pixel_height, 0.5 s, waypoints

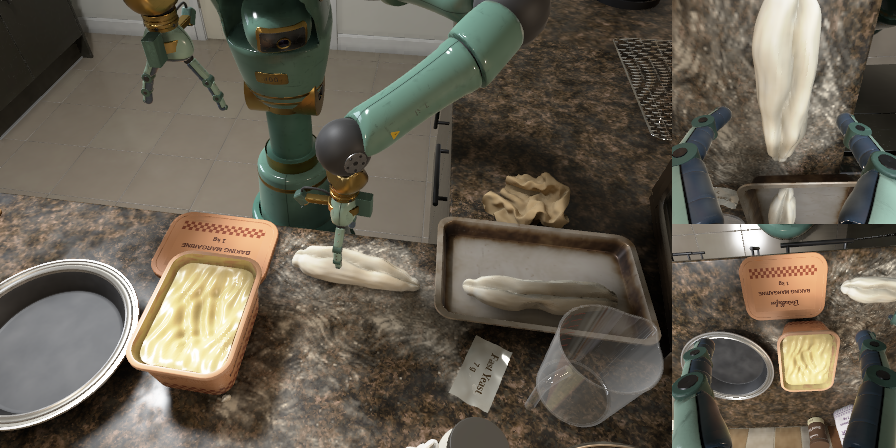R -197 348 525, 0 100 0, 99 0 -17, 83, tips 0 -50 96, 0 49 97. L 2 538 448, 0 100 0, 27 0 96, 65, tips 0 38 97, 0 -37 97. Camera 612, -2 74 67, 100 2 0

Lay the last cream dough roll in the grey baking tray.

R184099263500500500500 L345264020t500500500i500500500
